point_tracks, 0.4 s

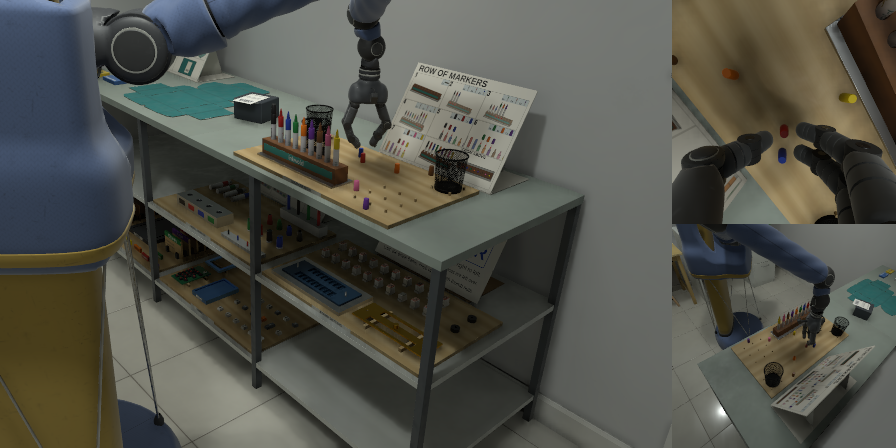R 83 -244 1863, -5 90 43, -99 0 -11, 26, tips 0 -25 176, 15 24 178, -15 23 178. Base. Camera 1462, 4 -90 -43
0: (366.8, 97.8, 1.812)
1: (371.8, 138.8, 1.866)
2: (355.9, 138.6, 1.861)
3: (0.000, -0.025, 0.176)
4: (0.015, 0.024, 0.178)
5: (-0.015, 0.023, 0.178)
base: (0.000, 0.000, 0.000)

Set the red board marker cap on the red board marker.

0: (366.5, 100.3, 1.814)
1: (371.7, 141.2, 1.868)
2: (355.8, 141.1, 1.863)
5: (-0.015, 0.024, 0.178)
